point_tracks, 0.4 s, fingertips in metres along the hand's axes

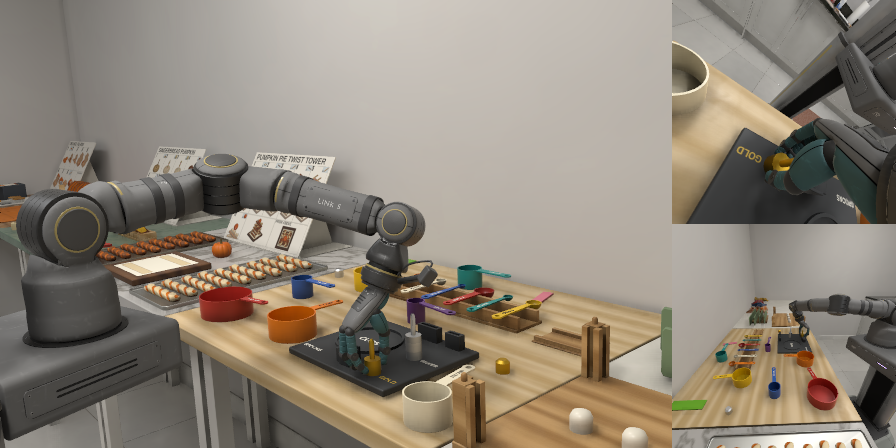R 56 212 1060, 25 93 25, -90 32 -28, 19, tips 13 23 104, 18 56 106, 3 55 106. Base. Camera 444, -6 -98 -19
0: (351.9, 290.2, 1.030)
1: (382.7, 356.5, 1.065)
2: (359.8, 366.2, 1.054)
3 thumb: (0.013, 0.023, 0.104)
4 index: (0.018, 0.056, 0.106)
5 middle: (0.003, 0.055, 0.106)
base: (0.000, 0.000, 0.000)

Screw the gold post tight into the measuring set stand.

0: (350.7, 287.4, 1.044)
1: (378.5, 359.4, 1.058)
2: (363.0, 362.2, 1.064)
3 thumb: (0.015, 0.036, 0.101)
4 index: (0.017, 0.045, 0.103)
5 middle: (0.004, 0.046, 0.103)
base: (0.000, 0.000, -0.001)
